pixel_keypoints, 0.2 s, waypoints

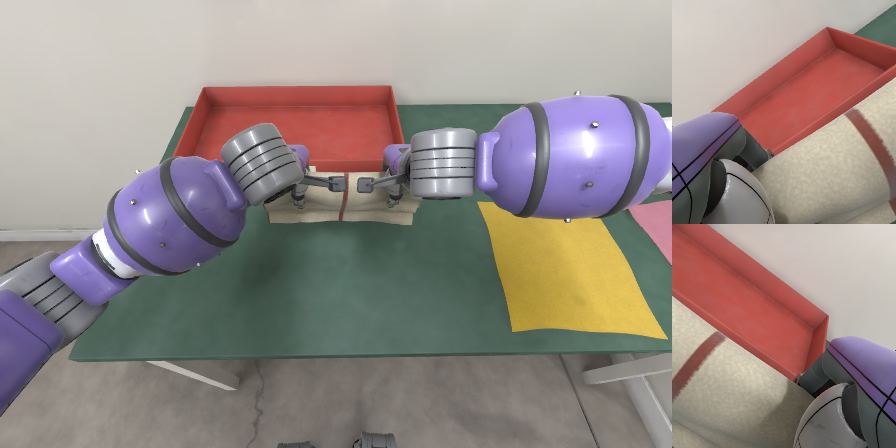R 100 -58 541, 0 50 87, -2 -87 50, 13, tips 15 28 124, 21 57 125, 4 56 125, -13 51 122. L -64 -56 540, 0 50 87, 1 87 -50, 17, tips 15 -27 125, 21 -59 126, 3 -59 126, -13 -72 121. Base. Head 0 55. Camera 548, 0 -57 -82

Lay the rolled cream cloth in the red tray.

R565381499554461502552443497t500502500i500499500m500499500r500500500 L456382499464460506465446492t500497500i500501500m500501499r500499500 B506502500 E501500
